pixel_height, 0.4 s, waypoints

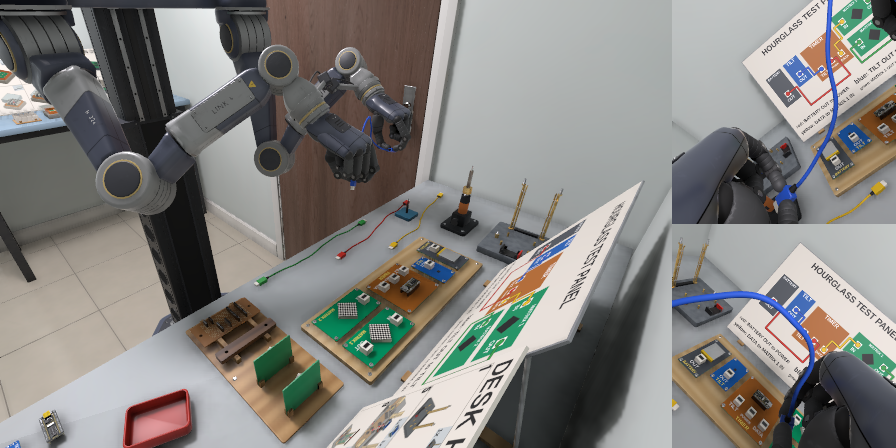R 40 285 606, 14 99 2, 88 -12 -47, 0, tips 17 36 106, 19 54 109, 6 44 63, -10 41 57, -21 40 52. L 140 294 800, 17 97 -19, -68 25 69, 2, tips 18 -34 107, 18 -58 108, 6 -45 62, -10 -43 56, -22 -42 51. Base. Camera 491, 1 53 85, 100 -1 0

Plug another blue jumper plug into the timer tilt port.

R358157260473500511500t503520487i504481486m500500499r500502499l500501499 L381189124468483538498t500489494i502510494m500501500r500500500l501501500 B500500500
